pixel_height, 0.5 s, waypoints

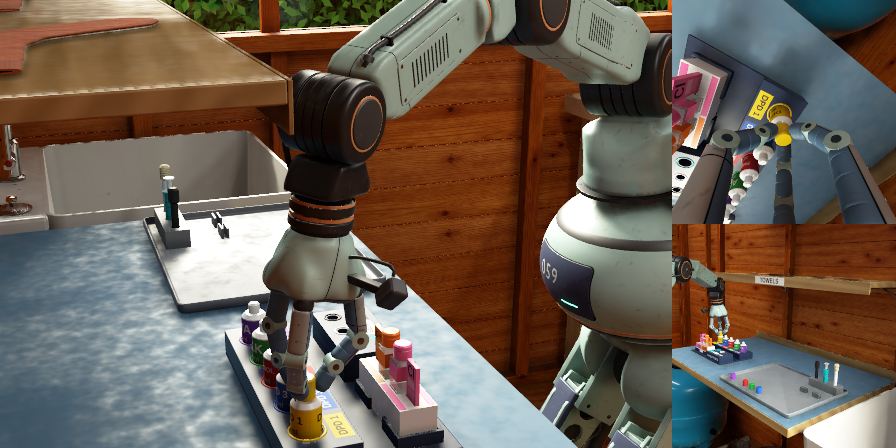R -35 420 794, -12 99 -4, -94 -12 -31, 14, tips 0 -16 146, 13 7 146, -12 7 146. Base. Camera 512, 0 32 95, 100 1 0

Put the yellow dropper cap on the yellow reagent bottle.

R302370100500500500511t500494500i506504500m494504500 B500500500
